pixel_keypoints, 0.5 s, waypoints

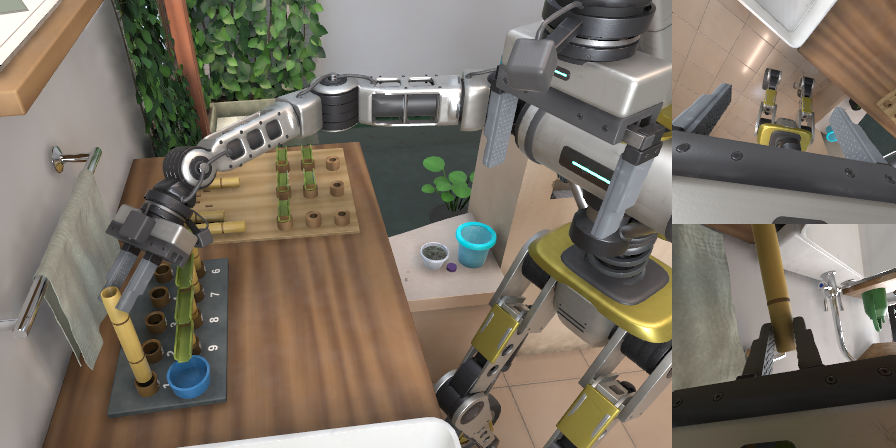R -296 101 722, -40 88 -26, 88 29 -37, 22. L 181 -34 457, 1 77 64, -53 -53 66, 110. Base. Camera 748, -2 -77 -64

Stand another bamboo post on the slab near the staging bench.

R330515520280622519295634525 L748234500 B500500500
